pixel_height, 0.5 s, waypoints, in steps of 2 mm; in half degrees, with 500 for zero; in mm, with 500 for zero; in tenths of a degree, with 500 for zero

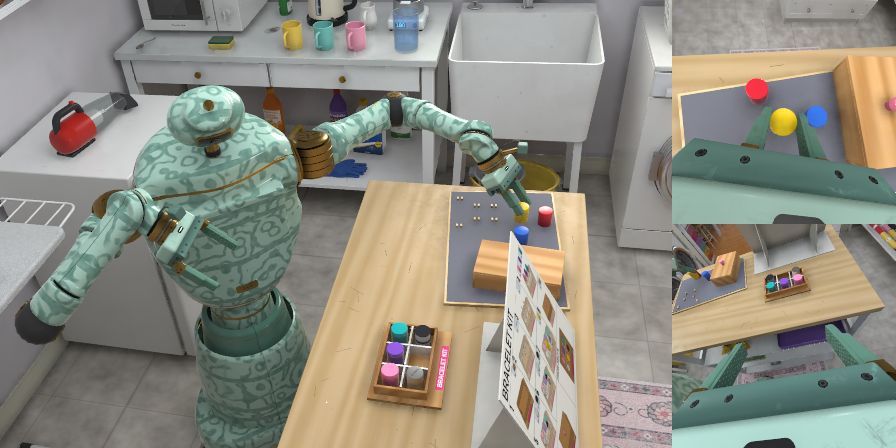R -309 911 1082, 77 62 -14, -22 4 -98, 110. L 378 1070 1421, 53 78 -33, -54 1 -84, 34. Base. Camera 2013, -5 61 79, 100 8 0

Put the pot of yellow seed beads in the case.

R221263550 L508212491500500501466 B500500500
